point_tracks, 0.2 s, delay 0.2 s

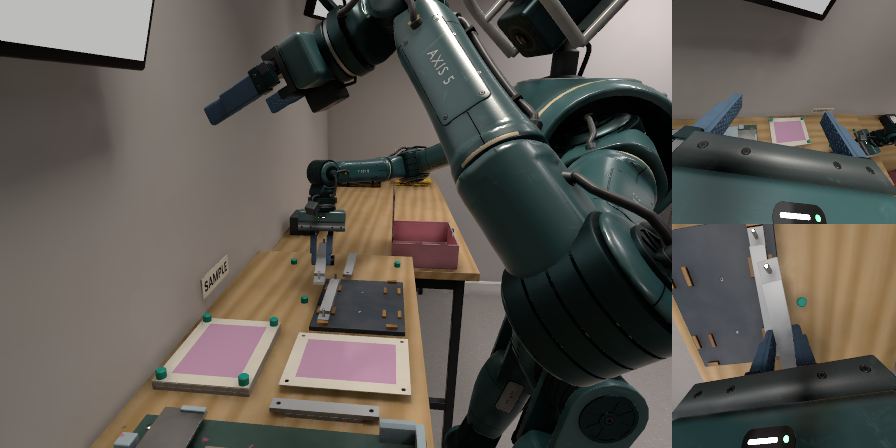R -36 86 1061, -3 99 13, -100 -3 1, 23. L -100 -138 515, -80 32 50, 41 -32 85, 110. Base. Camera 482, 0 -96 -28
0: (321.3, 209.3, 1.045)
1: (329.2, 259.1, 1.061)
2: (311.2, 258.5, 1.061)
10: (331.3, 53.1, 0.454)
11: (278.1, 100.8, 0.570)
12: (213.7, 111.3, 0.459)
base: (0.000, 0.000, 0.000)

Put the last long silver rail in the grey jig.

0: (366.0, 216.4, 1.003)
1: (366.6, 268.5, 1.016)
2: (352.8, 266.8, 1.017)
10: (331.4, 53.0, 0.455)
11: (278.1, 100.8, 0.570)
12: (213.7, 111.3, 0.459)
